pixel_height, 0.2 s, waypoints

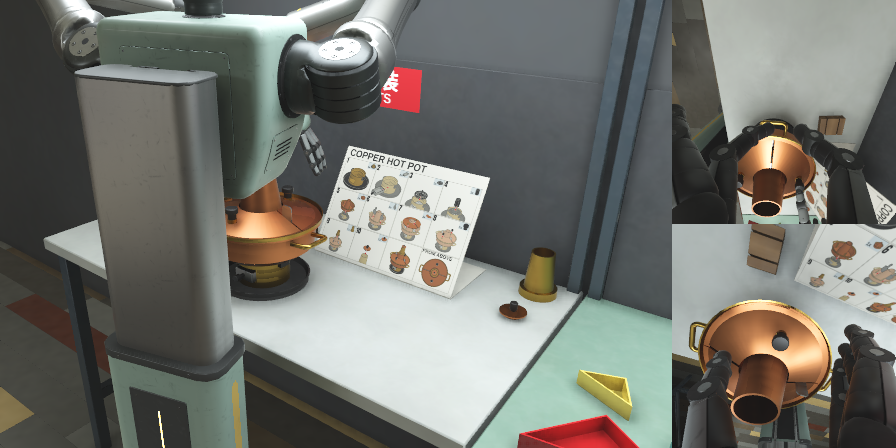R -106 470 1438, -1 100 0, 98 1 -22, 126, tips 0 -73 146, 23 75 146, 0 71 148, -23 70 150. L -367 424 1538, 1 100 1, 62 -1 78, 21, tips 0 20 145, 23 -102 129, 0 -19 146, -23 -103 129. Base. Camera 748, 0 40 92, 100 -1 0

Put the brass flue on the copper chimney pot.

R291162278500500500499t500498499i500499500m500502499r500502497 L191132324500500500501t500500500i500500500m500500499r500500500 B500500500
